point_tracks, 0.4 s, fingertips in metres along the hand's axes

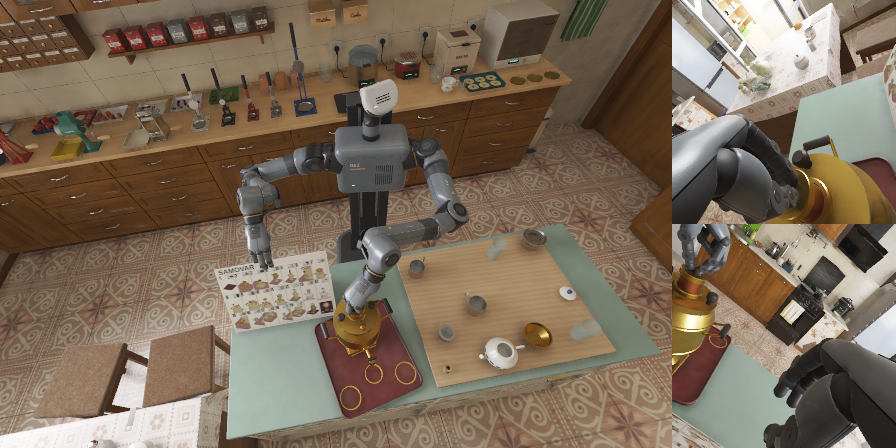R -230 122 1052, 11 73 67, 14 66 -74, 28, tips 17 25 123, 26 69 125, 6 69 124, -13 40 66. L 62 250 963, 7 62 78, 72 -57 39, 2, tips 17 -38 123, 24 -54 124, 6 -60 125, -14 -43 57. Base. Camera 1238, -8 -60 -80
0: (258.2, 233.8, 0.971)
1: (267.9, 253.4, 1.070)
2: (267.7, 263.9, 1.035)
3 thumb: (0.017, 0.025, 0.123)
4 index: (0.026, 0.069, 0.125)
5 middle: (0.006, 0.069, 0.124)
6 ring: (-0.013, 0.040, 0.066)
10: (353.8, 284.9, 0.870)
11: (357.2, 300.4, 0.967)
12: (352.2, 305.2, 0.959)
13 thumb: (0.017, -0.038, 0.123)
14 index: (0.024, -0.054, 0.124)
15 middle: (0.006, -0.060, 0.125)
16 ring: (-0.014, -0.043, 0.057)
base: (0.000, 0.000, 0.000)

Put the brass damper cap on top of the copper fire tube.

0: (258.2, 233.7, 0.971)
1: (268.0, 253.4, 1.070)
2: (267.7, 263.8, 1.035)
4 index: (0.026, 0.069, 0.124)
10: (353.8, 286.1, 0.875)
11: (356.9, 301.6, 0.973)
12: (352.5, 305.9, 0.965)
13 thumb: (0.017, -0.053, 0.118)
14 index: (0.024, -0.051, 0.124)
15 middle: (0.006, -0.046, 0.118)
16 ring: (-0.013, -0.043, 0.057)
